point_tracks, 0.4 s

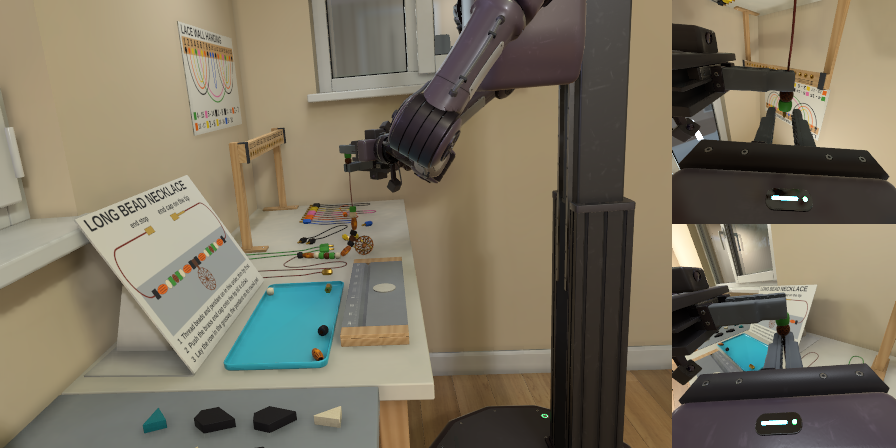R 36 -142 1325, -77 22 -60, -63 -12 77, 4. L 32 -188 1308, -64 -12 76, -77 20 -61, 23. Base. Camera 417, -8 -97 -24
0: (383.4, 159.3, 1.397)
1: (352.5, 166.7, 1.316)
2: (346.3, 166.3, 1.334)
10: (381.8, 147.8, 1.217)
11: (341.3, 148.4, 1.295)
12: (354.3, 146.4, 1.321)
base: (0.000, 0.000, 0.000)

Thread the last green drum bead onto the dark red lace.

0: (383.5, 159.3, 1.397)
1: (352.0, 166.6, 1.317)
2: (346.8, 166.3, 1.333)
10: (381.8, 147.6, 1.217)
11: (344.8, 147.7, 1.302)
12: (350.8, 146.8, 1.314)
